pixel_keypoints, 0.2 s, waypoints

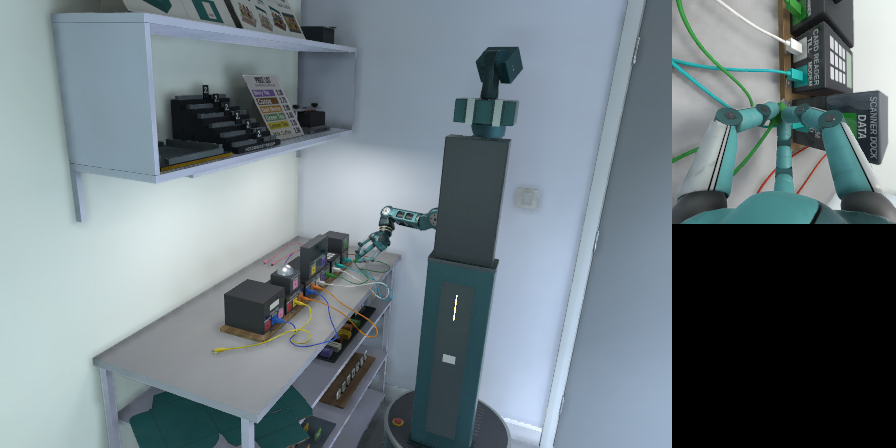R 98 147 2118, -78 62 -7, -54 -62 57, 8, tips 0 -16 152, 5 3 147, -14 8 152. Base. Camera 1671, 4 -95 -30

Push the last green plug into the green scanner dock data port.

R547516493526542501524538498t500509496i500500500m511494495 B500500500
